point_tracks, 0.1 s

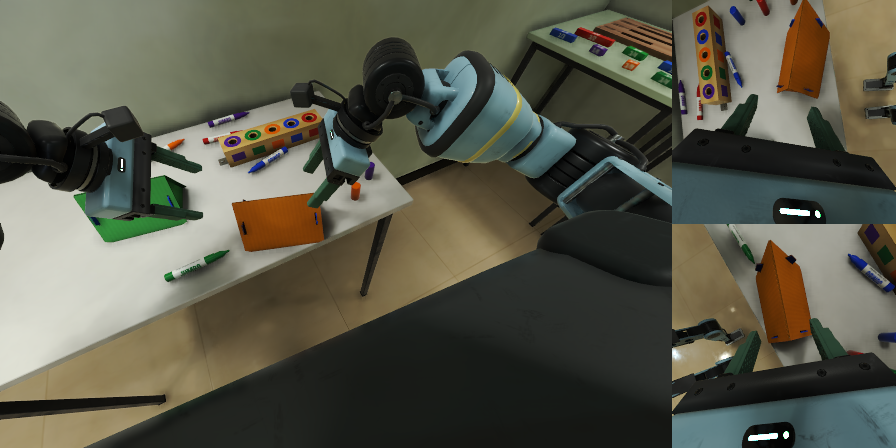R -41 -72 454, -52 50 69, -16 -85 50, 69. L -231 -53 408, 43 12 89, 12 97 -19, 70. Base. Camera 469, 0 -54 -84
0: (349.7, 132.3, 0.371)
1: (314.8, 202.9, 0.431)
2: (309.2, 164.0, 0.476)
10: (95.9, 166.0, 0.301)
11: (191.4, 217.1, 0.400)
12: (190.7, 163.8, 0.417)
base: (0.000, 0.000, 0.000)

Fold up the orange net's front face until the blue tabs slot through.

0: (374.9, 124.2, 0.346)
1: (336.2, 198.3, 0.415)
2: (328.5, 156.1, 0.455)
10: (96.0, 166.0, 0.301)
11: (191.4, 217.2, 0.400)
12: (190.7, 163.8, 0.417)
